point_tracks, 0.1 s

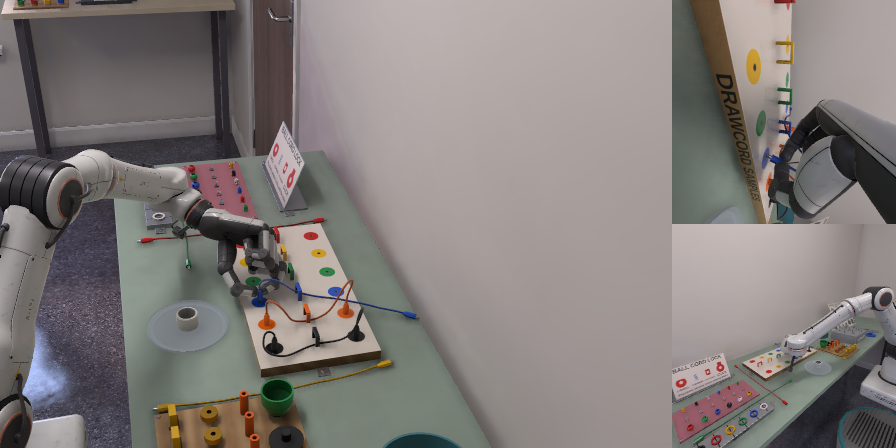R -148 142 1557, 29 90 -33, 94 -20 28, 0, tips 28 53 154, 26 77 157, 9 64 89, -15 61 79, -31 60 72. Base. Camera 1002, 4 -85 -53
0: (245.5, 239.5, 1.596)
1: (255.9, 295.3, 1.554)
2: (265.6, 293.1, 1.560)
3: (0.028, 0.053, 0.154)
4: (0.026, 0.077, 0.157)
5: (0.009, 0.064, 0.089)
6: (-0.015, 0.061, 0.079)
7: (-0.031, 0.060, 0.072)
base: (0.000, 0.000, 0.000)

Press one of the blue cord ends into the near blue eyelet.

0: (245.0, 240.9, 1.599)
1: (255.1, 296.6, 1.556)
2: (265.0, 294.3, 1.562)
3: (0.029, 0.067, 0.147)
4: (0.028, 0.065, 0.150)
6: (-0.014, 0.060, 0.079)
7: (-0.030, 0.059, 0.072)
